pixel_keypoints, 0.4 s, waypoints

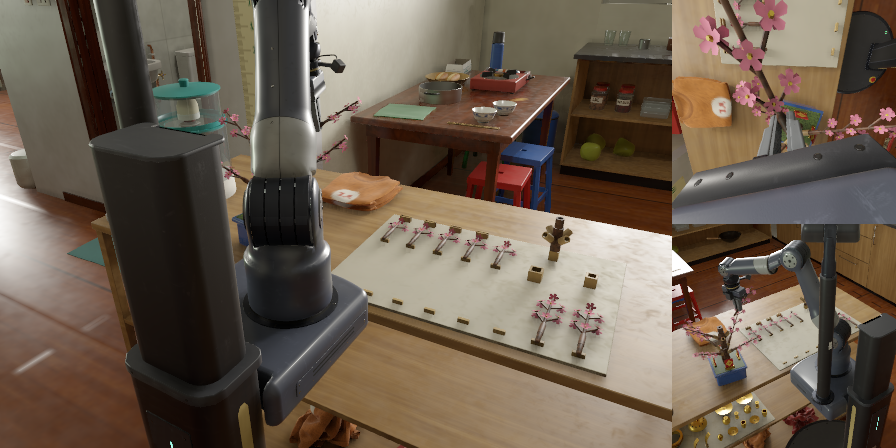R -47 -237 1282, 15 89 42, -20 44 -87, 10. Base. Camera 1449, -3 -90 -44

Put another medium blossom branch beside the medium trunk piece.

R443264530453334533456336542 B500500500
